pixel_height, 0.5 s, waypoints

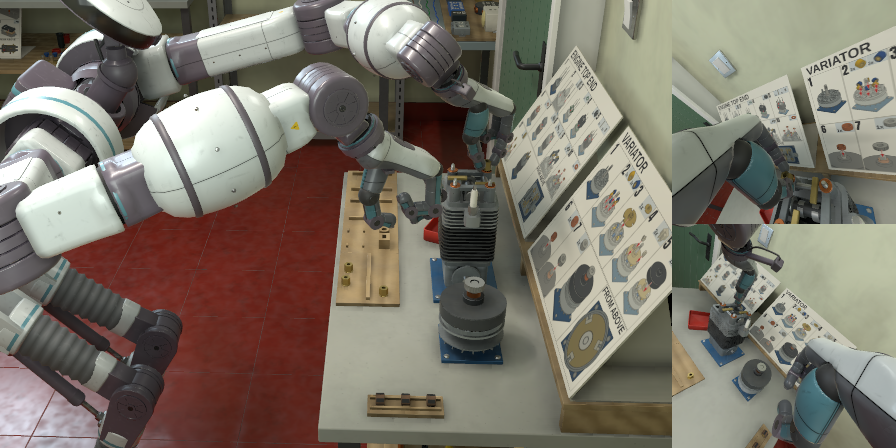R 91 610 1066, 0 100 0, 96 0 29, 9, tips 24 37 133, 26 79 135, 9 54 93. L 269 652 1389, 5 100 3, -85 6 -53, 2, tips 22 -41 152, 25 -72 154, 9 -55 88. Base. Camera 896, -1 49 87, 100 1 0

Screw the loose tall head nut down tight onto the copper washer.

R402225286500501500501t500500500i500500500m500500500 L486157244500501501498t493486498i507511498m500500499 B500500500
